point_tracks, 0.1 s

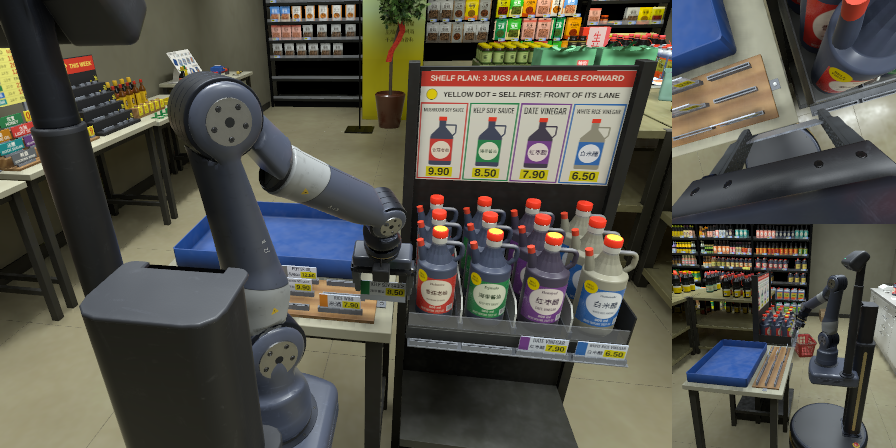R 99 131 933, 8 68 73, 98 6 -17, 94. Base. Camera 642, -2 -90 -44
0: (381.7, 249.2, 0.845)
1: (355.1, 283.2, 0.942)
2: (409.7, 287.7, 0.923)
base: (0.000, 0.000, 0.000)

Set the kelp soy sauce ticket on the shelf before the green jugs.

0: (413.7, 262.6, 0.833)
1: (384.3, 296.1, 0.930)
2: (439.0, 300.7, 0.911)
